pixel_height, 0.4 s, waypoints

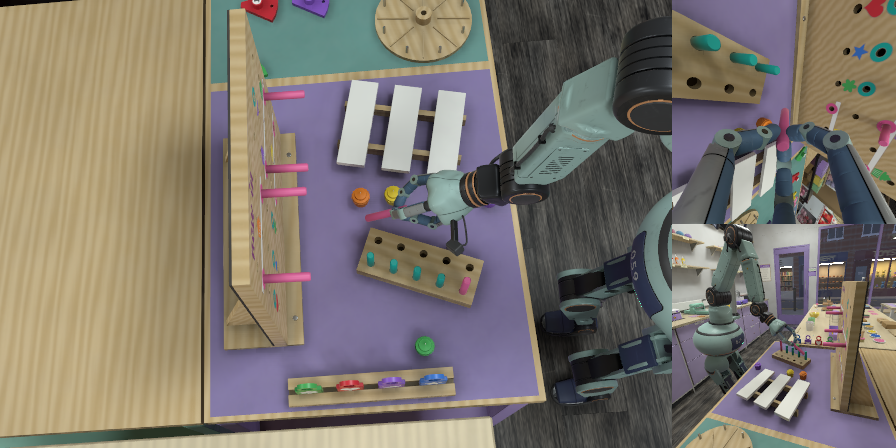R 42 1223 478, -74 67 6, -58 -68 45, 7, tips 0 -13 145, 9 6 143, -10 5 144. Base. Camera 1368, -6 94 35, 100 6 0

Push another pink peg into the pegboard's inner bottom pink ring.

R355195126493497549506t500521487i476485481m525485480 B500500500
